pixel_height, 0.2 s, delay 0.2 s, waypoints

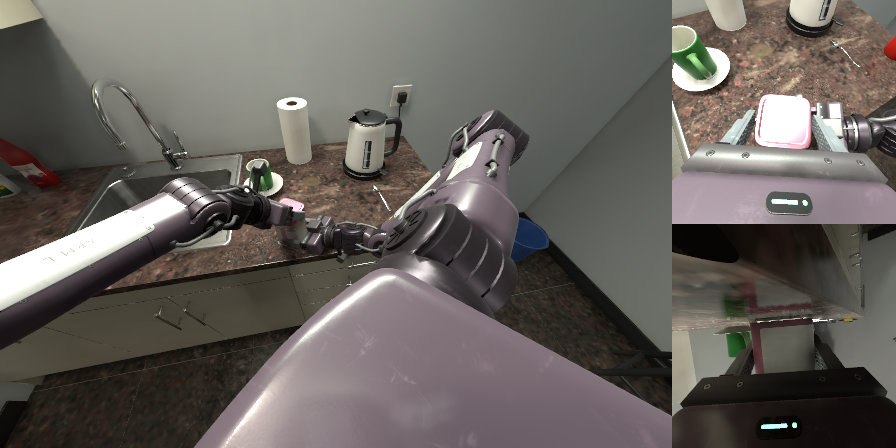R -130 543 424, -86 33 38, -41 0 -91, 73. L -135 444 421, 29 71 65, 91 0 -41, 81. Camera 581, 0 77 64, 100 0 0

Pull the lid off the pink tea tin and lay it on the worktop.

R293232031499500498490 L285208138500500500490
